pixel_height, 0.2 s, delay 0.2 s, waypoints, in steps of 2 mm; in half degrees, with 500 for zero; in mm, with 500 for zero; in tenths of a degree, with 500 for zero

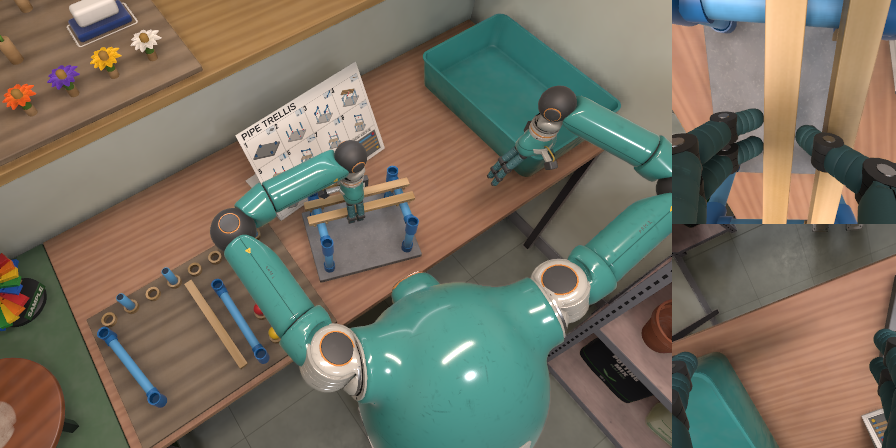R 431 995 692, 0 100 0, -96 0 -28, 126, tips 0 -75 146, 12 74 147, -12 74 147. L 11 1094 649, 1 100 4, -27 -3 96, 23, tips 0 17 145, 12 -23 147, -12 -23 146. Base. Camera 2093, -2 88 48, 100 3 0

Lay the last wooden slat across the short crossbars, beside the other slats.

R520169550500500500500 L360203502522500506499t500500500i500500500m500500500 B500500500
